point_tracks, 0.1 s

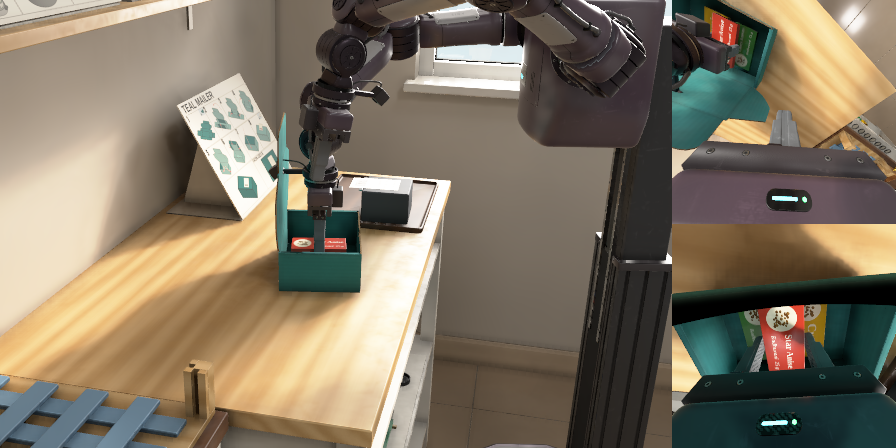R -33 34 1615, -2 93 36, 0 -36 93, 57. L -32 -87 1367, -19 91 36, 31 40 -86, 0. Base. Camera 1534, 2 -93 -36
0: (319.2, 183.3, 1.572)
1: (318.3, 247.3, 1.579)
2: (319.1, 232.7, 1.651)
10: (329.8, 103.9, 1.324)
11: (318.1, 173.9, 1.358)
12: (314.7, 169.9, 1.375)
base: (0.000, 0.000, 0.000)

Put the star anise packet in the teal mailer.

0: (319.3, 191.0, 1.579)
1: (318.0, 255.7, 1.581)
2: (318.8, 238.8, 1.663)
10: (329.9, 103.7, 1.325)
11: (318.2, 173.7, 1.359)
12: (314.8, 169.6, 1.376)
